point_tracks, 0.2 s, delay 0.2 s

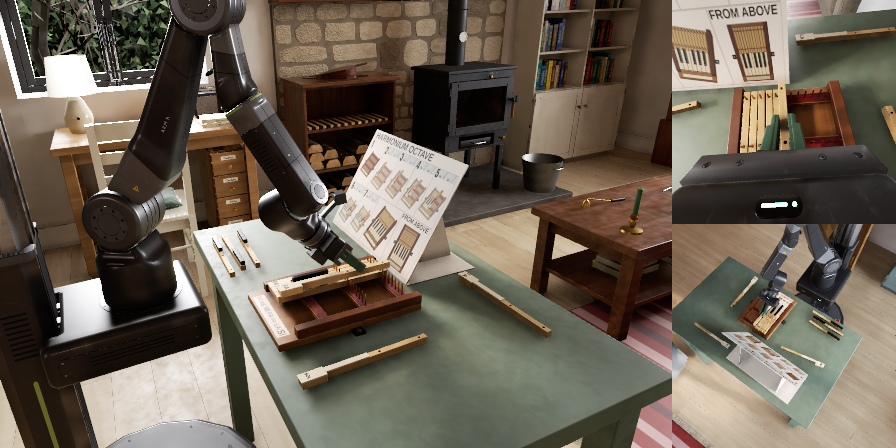R 45 87 1080, 66 52 54, 43 33 -84, 11. Base. Camera 581, -3 -92 -39
0: (318.4, 234.8, 1.016)
1: (352.8, 260.3, 1.094)
2: (359.4, 266.1, 1.067)
base: (0.000, 0.000, 0.000)

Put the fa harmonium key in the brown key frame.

0: (318.5, 241.2, 1.021)
1: (353.8, 267.2, 1.094)
2: (358.1, 271.0, 1.077)
